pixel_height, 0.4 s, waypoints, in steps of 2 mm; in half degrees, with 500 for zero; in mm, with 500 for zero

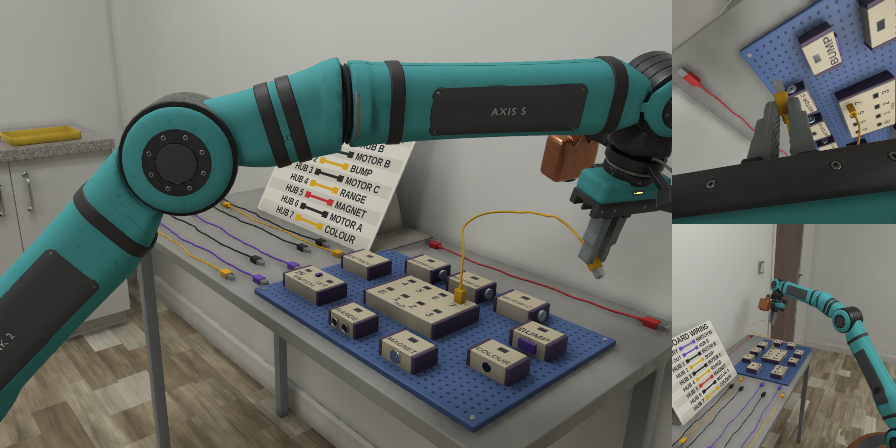R 350 289 759, -12 96 24, -92 -2 -38, 11. Camera 1199, 0 31 95, 100 0 0

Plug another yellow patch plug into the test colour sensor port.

R538265455556484528489
